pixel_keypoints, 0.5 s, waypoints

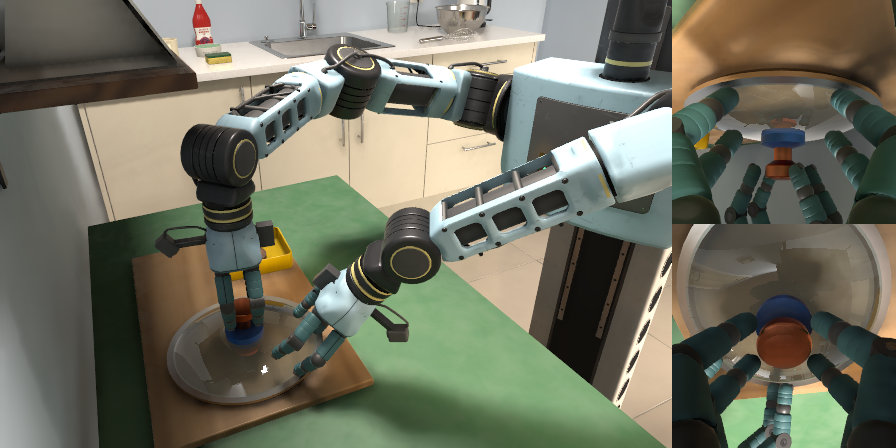R -130 113 683, 2 88 48, -28 -46 84, 37, tips 18 -26 131, 19 27 130, -19 27 131, -19 -27 131. L -48 156 681, -61 60 52, -25 47 -84, 65, tips 18 41 131, 19 -40 131, -19 -42 131, -19 41 131. Base. Camera 512, -2 -88 -48

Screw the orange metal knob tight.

R394508501427620538382624464i500501500m500500500r500500500 L518606507453708503474644508t500501500i500499501m500500500r500500500 B500500500
